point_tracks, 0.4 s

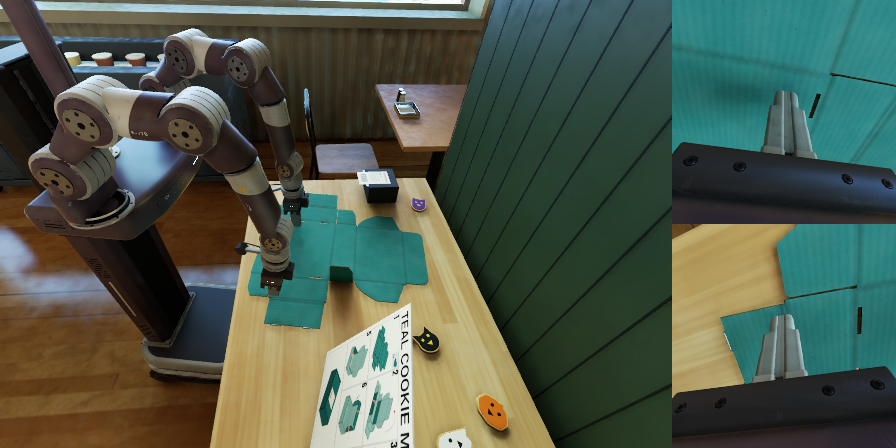R -165 177 849, -16 71 69, 9 -69 72, 0. L -131 -6 1061, 1 73 68, 9 -68 73, 0. Base. Camera 1545, 3 -72 -69
0: (274.4, 261.5, 0.767)
1: (272.2, 292.7, 0.842)
2: (273.9, 286.4, 0.857)
10: (292.1, 192.5, 0.979)
11: (296.1, 219.1, 1.069)
12: (295.0, 223.2, 1.054)
base: (0.000, 0.000, 0.000)

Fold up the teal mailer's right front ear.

0: (256.9, 269.1, 0.774)
1: (253.8, 299.0, 0.849)
2: (255.8, 292.6, 0.863)
10: (277.2, 195.0, 0.994)
11: (281.3, 220.8, 1.083)
12: (280.1, 224.9, 1.069)
